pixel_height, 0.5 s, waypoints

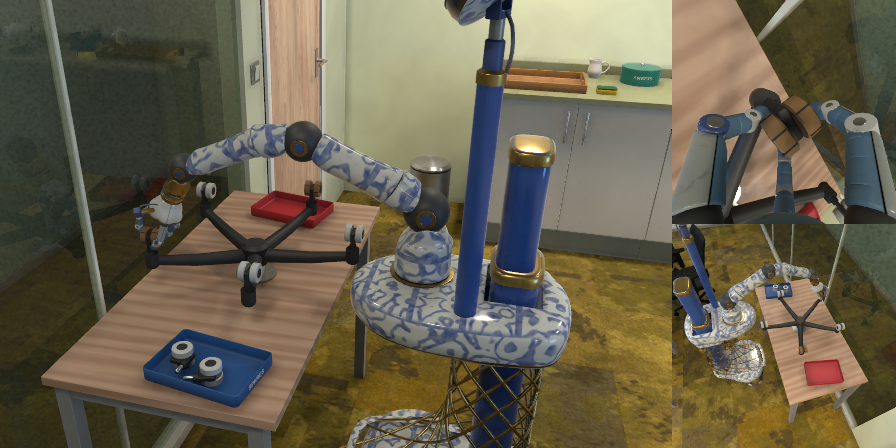R -489 805 1556, -44 88 17, -22 -29 93, 45, tips 0 -27 146, 31 18 145, -24 15 145. Base. Camera 967, 0 44 90, 100 -1 0

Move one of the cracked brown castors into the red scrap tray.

R152220212500500500485t500530484i468481484m534478477 B500500500
